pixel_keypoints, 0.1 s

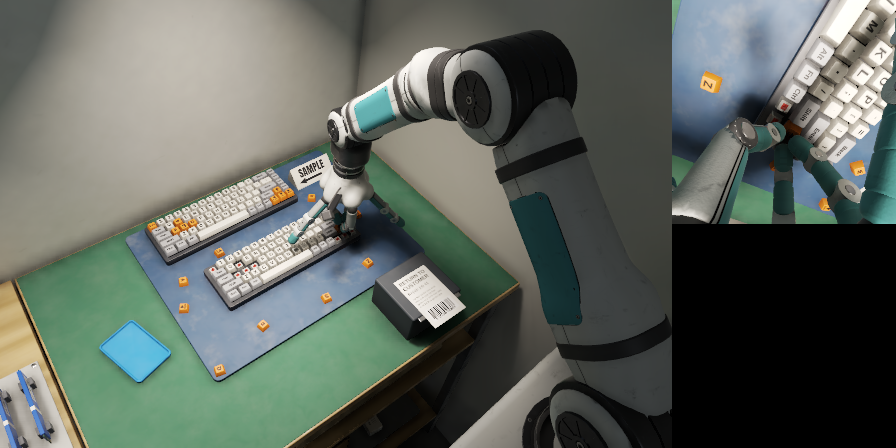R 15 -5 1115, -6 66 75, -24 -74 63, 8, tips 0 -12 147, 113 -37 129, 7 10 147, -7 9 147, -112 -36 130. Base. Camera 895, 5 -65 -75

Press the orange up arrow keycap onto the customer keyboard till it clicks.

R510436504507503505504492501t500505500i500500500m496495500r504495500l498499499 B500500500
